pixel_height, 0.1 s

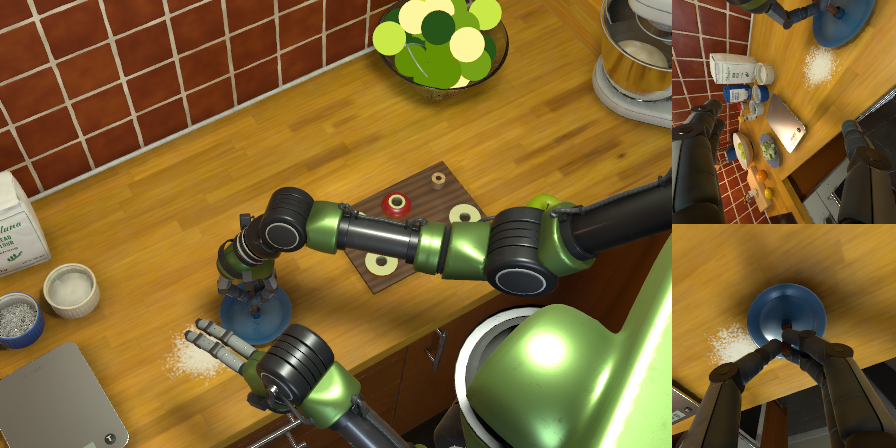R -127 1355 685, 0 100 0, 99 0 15, 0, tips 0 -10 145, 12 6 146, -12 6 146. L -142 1228 504, -63 62 46, 50 78 -37, 126, tips 0 75 145, 12 -74 147, -12 -74 147. Camera 1443, 1 85 52, 100 -1 0

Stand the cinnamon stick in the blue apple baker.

R250293085500500500508t500495500i500507500m500507500 L227364215500500500500i500500500m500500500
